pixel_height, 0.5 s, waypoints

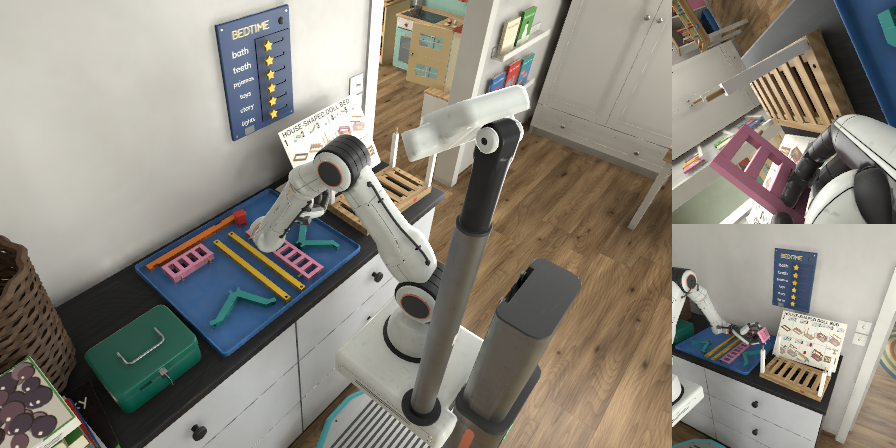R -34 869 1211, 24 -51 83, 50 80 35, 0, tips 25 53 154, 26 81 156, 9 64 89, -14 61 79, -31 59 72. Base. Camera 1086, 1 67 75, 100 -2 0

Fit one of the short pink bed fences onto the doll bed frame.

R337182169472537551500t501508497i501493496m500499500r500500500l501499500 B500500500
